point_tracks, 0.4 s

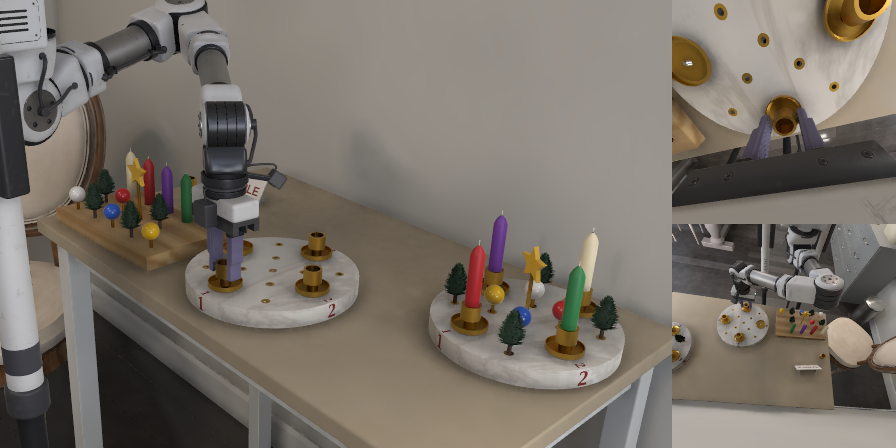R -170 66 1199, -5 93 36, 67 30 -68, 36. Base. Camera 575, 5 -93 -37
0: (223.8, 191.8, 1.156)
1: (213.6, 260.0, 1.218)
2: (234.7, 272.4, 1.180)
base: (0.000, 0.000, 0.000)

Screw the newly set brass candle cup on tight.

0: (222.9, 191.3, 1.155)
1: (206.6, 263.1, 1.205)
2: (241.1, 268.2, 1.192)
